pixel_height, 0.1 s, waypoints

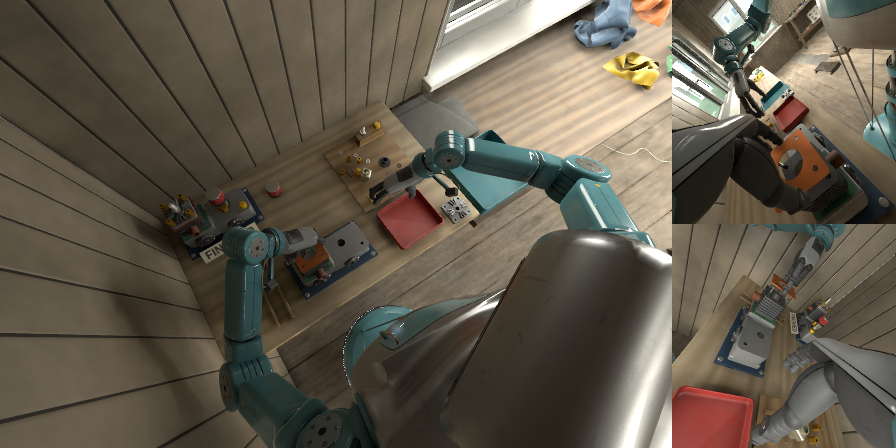R 140 820 382, 0 100 0, -99 0 -13, 90, tips 15 -6 124, 21 99 125, 4 100 125. L -98 786 217, 0 100 -1, -85 0 -53, 51, tips 15 -4 125, 16 -95 126, 7 -45 63. Base. Camera 993, -3 94 35, 100 3 0

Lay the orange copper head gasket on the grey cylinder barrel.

R392197173500500500501t500500500i500500500m500500500 L306251203499499500486t500491500i500508501m500500500 B500500499
